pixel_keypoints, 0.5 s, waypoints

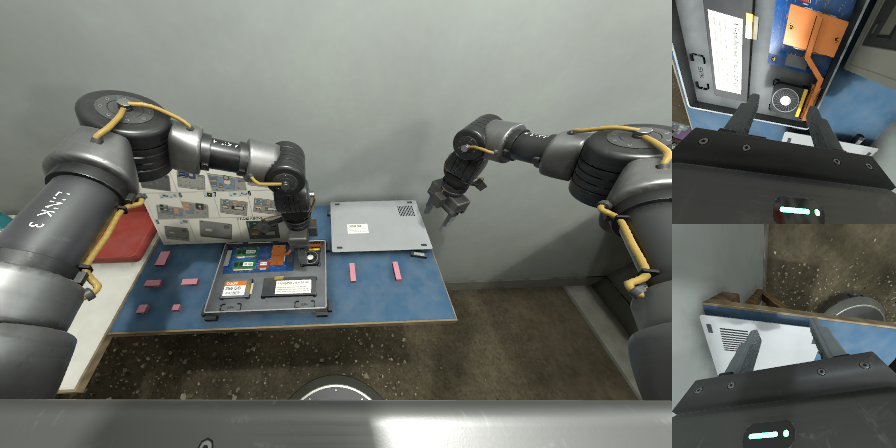R 319 -17 747, -4 64 77, 39 72 -58, 68. L -91 73 677, 2 65 76, -4 -76 65, 66. Base. Head 0 50. Camera 642, 0 -64 -77

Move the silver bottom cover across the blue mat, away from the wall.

R608447549590473546598501542 L483452619487477604487510605 B500500500 E500500
